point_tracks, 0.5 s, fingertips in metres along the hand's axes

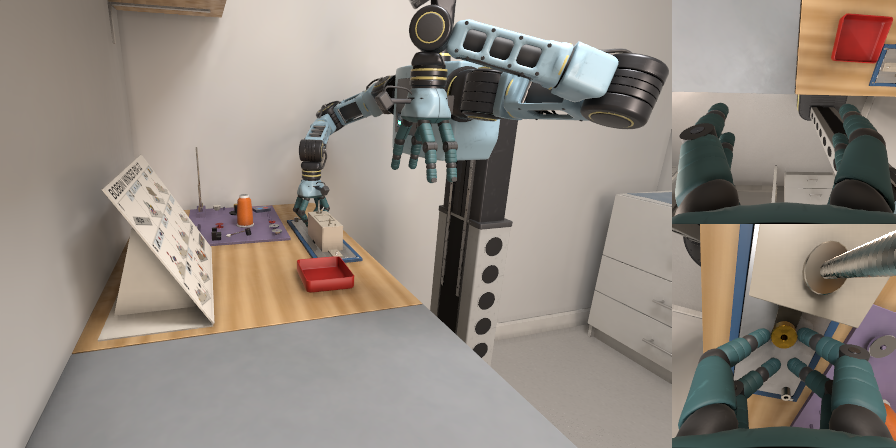R -79 -11 1314, -2 96 29, -82 15 -55, 27, tips 18 -22 130, 19 21 130, -19 11 128, -19 -11 128. L 150 -98 728, -2 96 29, -31 -28 91, 112, tips 19 66 131, 19 -66 131, -19 -66 131, -19 66 131. Base. Camera 406, 2 -96 -29
0: (310.4, 182.4, 1.279)
1: (316.4, 218.6, 1.327)
2: (303.8, 220.7, 1.301)
3 thumb: (0.018, -0.022, 0.130)
4 index: (0.019, 0.021, 0.130)
5 middle: (-0.019, 0.011, 0.128)
6 ring: (-0.019, -0.011, 0.128)
10: (426.0, 95.6, 0.693)
11: (403.2, 161.5, 0.788)
12: (441.0, 173.4, 0.669)
13 thumb: (0.019, 0.066, 0.131)
14 index: (0.019, -0.066, 0.131)
15 middle: (-0.019, -0.066, 0.131)
16 ring: (-0.019, 0.066, 0.131)
base: (0.000, 0.000, 0.000)

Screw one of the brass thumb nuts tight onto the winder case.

0: (313.8, 182.1, 1.282)
1: (317.4, 219.5, 1.317)
2: (309.6, 219.3, 1.317)
3 thumb: (0.018, -0.008, 0.126)
4 index: (0.019, 0.000, 0.123)
5 middle: (-0.019, -0.002, 0.122)
6 ring: (-0.019, 0.003, 0.123)
10: (426.1, 95.6, 0.693)
11: (403.3, 161.6, 0.788)
12: (441.1, 173.5, 0.668)
